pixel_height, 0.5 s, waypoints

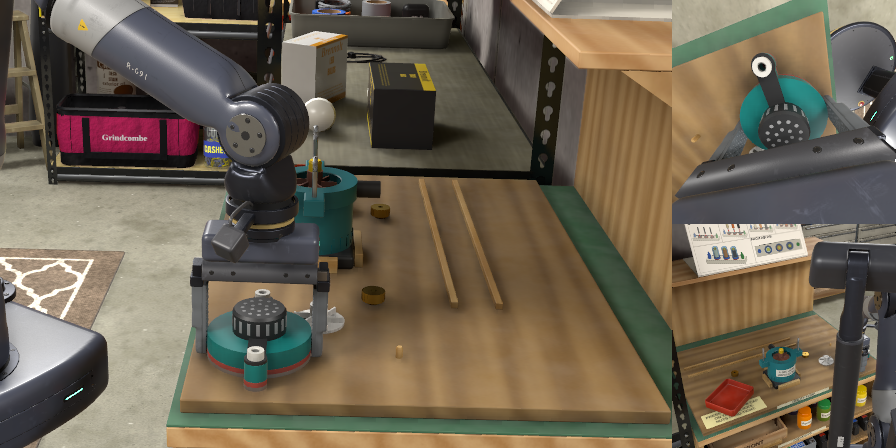R -60 495 979, -1 100 0, -100 -1 -1, 104. Camera 525, 1 35 94, 100 -3 0

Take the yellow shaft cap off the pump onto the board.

R258335035500500500506
